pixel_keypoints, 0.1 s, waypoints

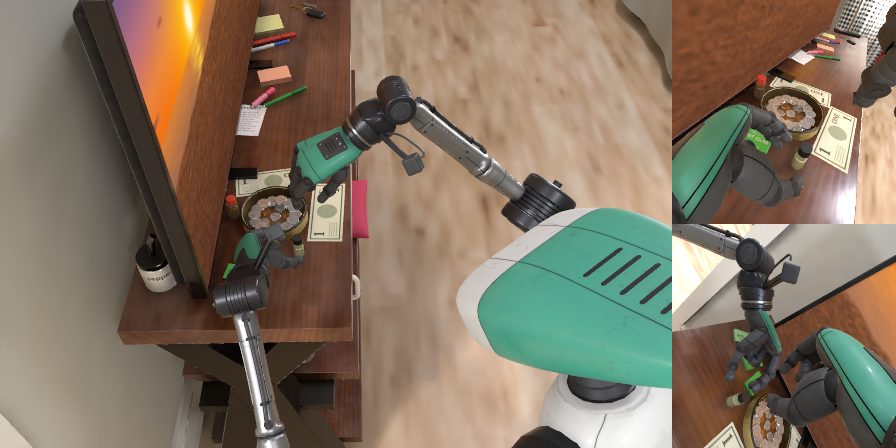R -42 -39 1065, -25 55 80, -86 25 -45, 17, tips 15 25 124, 15 69 125, 6 44 74, -10 40 66, -22 39 60. L -87 48 1146, 59 5 81, 67 52 -52, 42, tips 15 -18 124, 24 -75 125, 6 -75 125, -10 -41 63, -21 -39 56. Camera 916, -5 -67 -74

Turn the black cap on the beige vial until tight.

R545406461521462468500469461t500500500i500500500m500500500r500500500l500499499 L395578394461593401435558406t499501500i500500500m500500500r500500503l500501503
